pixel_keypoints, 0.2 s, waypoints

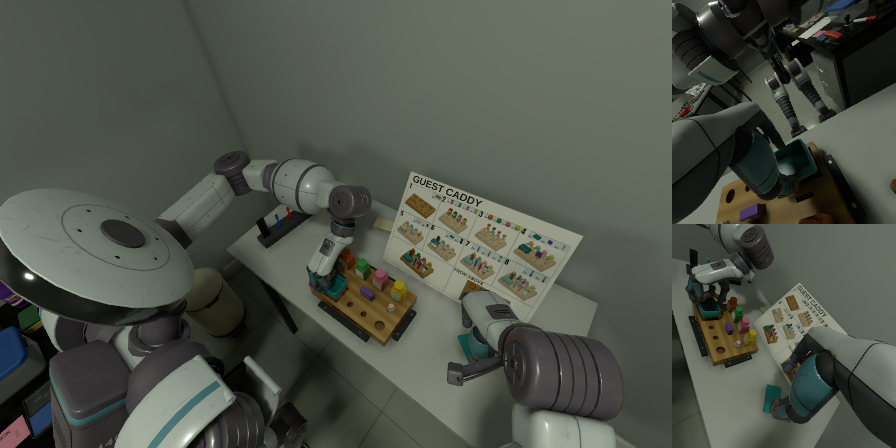R 256 218 568, 13 66 74, 9 -75 65, 32, tips 22 21 153, 21 95 155, 9 54 93. L -20 157 865, 14 66 74, 59 -66 47, 34, tips 22 -21 153, 22 -93 154, 9 -56 78. Camera 1634, -13 -65 -74

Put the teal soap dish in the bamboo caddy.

R649628499637695496631648502t500500500i500500500m500500500 L485547503496575499487590507t502479497i503521496m500500500
